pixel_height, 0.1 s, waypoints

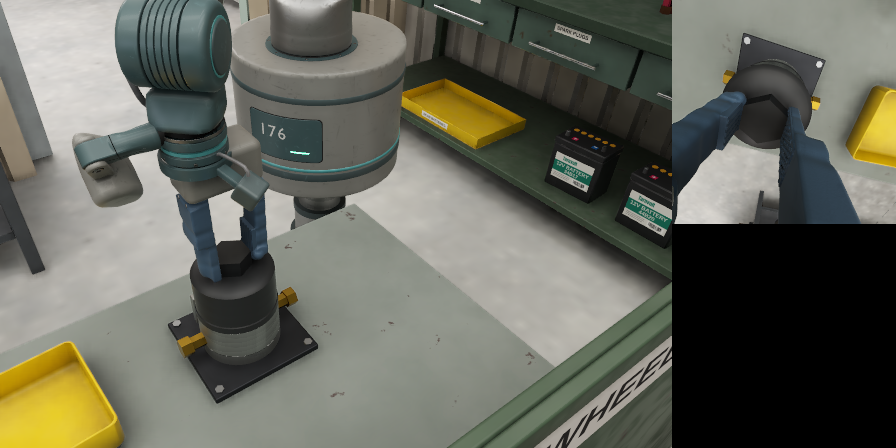R -129 430 466, 0 100 1, -81 1 -58, 38. Base. Camera 567, 1 62 78, 100 -1 0

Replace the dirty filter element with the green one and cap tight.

R214264136500500500490 B500499500
